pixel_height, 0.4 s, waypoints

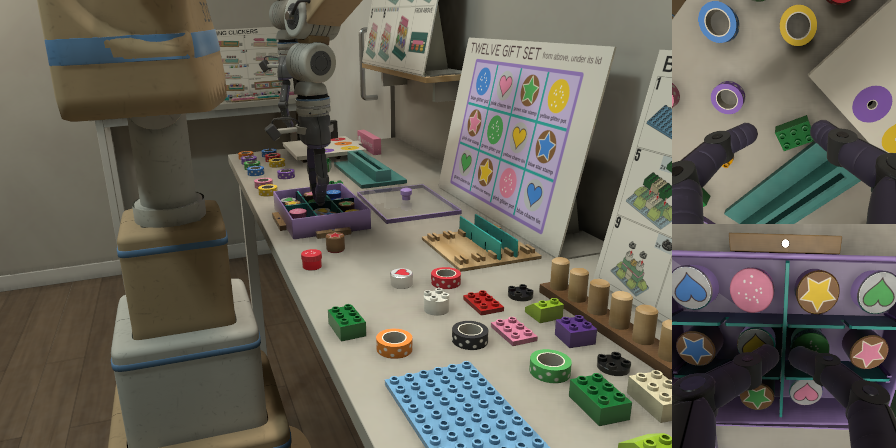R -47 318 1074, 0 100 0, -25 0 97, 6, tips 0 -12 146, 0 11 146. L -106 242 1450, 0 100 0, 44 0 90, 38, tips 0 27 146, 0 -27 147. Base. Camera 363, -2 33 94, 100 5 0

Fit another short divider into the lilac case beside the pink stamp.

R317183067500500500502t500500500i500500500 L295119121500500500501t500499500i500500500 B500500500
